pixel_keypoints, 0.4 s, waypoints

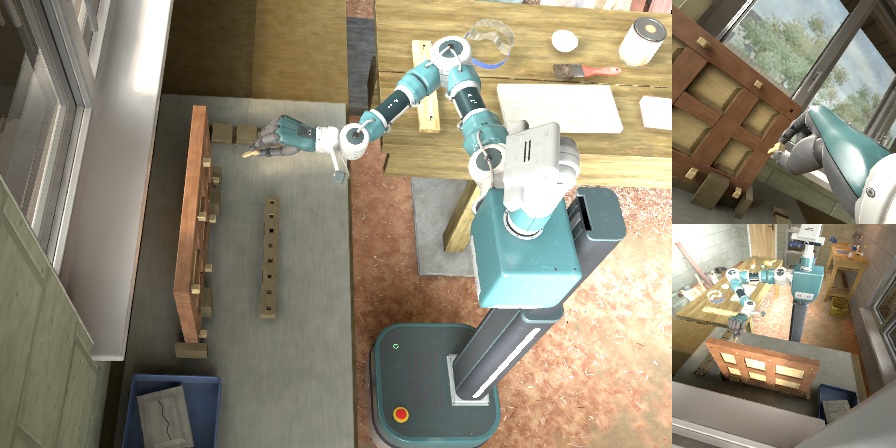R -181 -173 1673, -86 26 44, -51 -43 -75, 2, tips 14 35 124, 16 59 126, 7 44 66, -9 40 59, -19 36 59. Base. Camera 1615, 10 -49 -86

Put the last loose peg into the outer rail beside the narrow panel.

R458352499406356468404350469t504527488i505471486m500500500r500500500l501500500 B500500500
